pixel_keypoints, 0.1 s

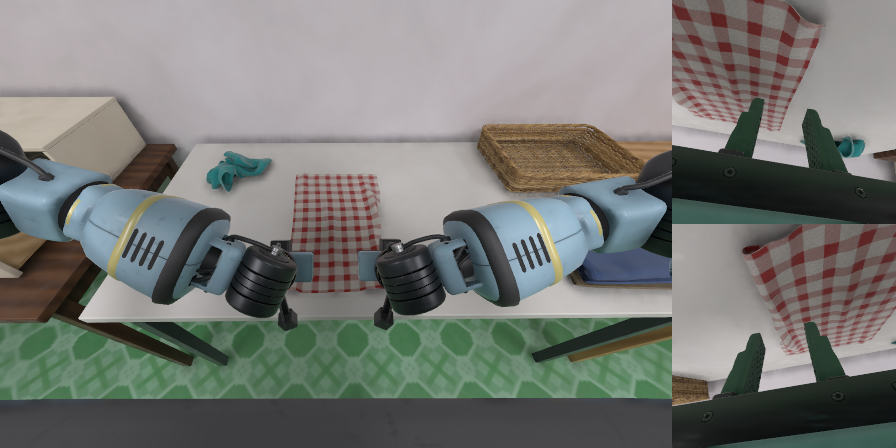R 95 73 511, 0 2 100, -100 0 0, 40. L -97 75 512, -1 1 100, -100 0 -1, 40. Base. Head 0 50. Camera 542, 0 -64 -77

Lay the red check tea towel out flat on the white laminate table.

R553525577555529558529529558 L444528575443530557468530557 B500500500
